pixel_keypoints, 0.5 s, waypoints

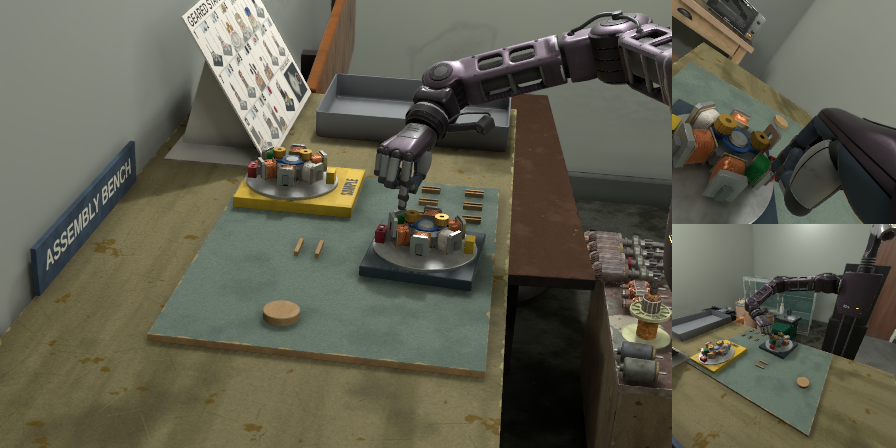R 95 -31 1599, -18 98 8, -52 -2 -86, 0, tips 18 37 68, 14 42 105, 5 36 63, -9 34 56, -19 32 50. Base. Camera 734, 3 -90 -43

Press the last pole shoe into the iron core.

R568338471560466471555467470t501500501i501499500m500500500r500500500l500500500 B500500500
